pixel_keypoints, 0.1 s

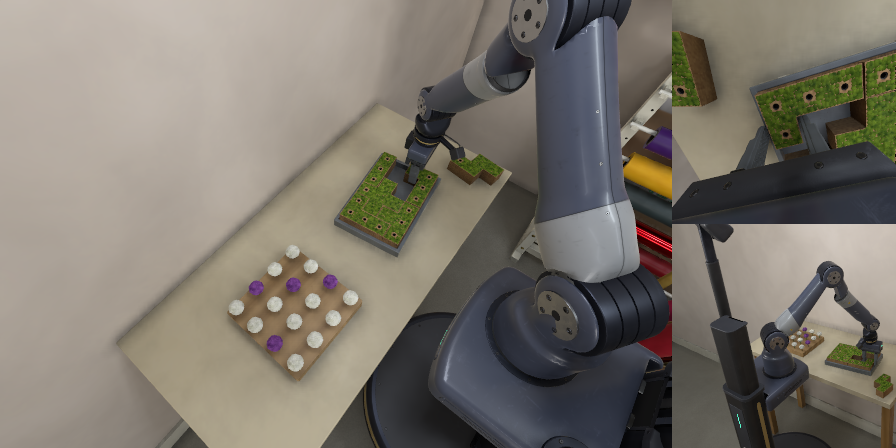R 213 -138 929, 0 52 86, -52 73 -44, 46. Base. Camera 770, -1 -52 -86

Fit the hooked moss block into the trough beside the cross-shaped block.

R589371500586407501573435498 B500500500
